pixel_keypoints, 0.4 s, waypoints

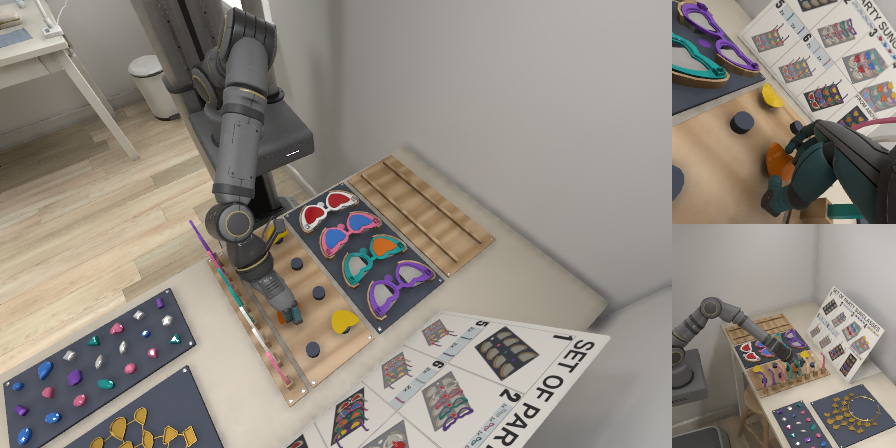R -96 167 611, 1 57 82, 60 65 -46, 21, tips 13 15 90, 14 61 91, 5 37 60. Base. Camera 1434, -2 -57 -82

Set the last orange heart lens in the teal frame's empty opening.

R454566484456597485466618489t500501500i500496499m500500497 B500500500
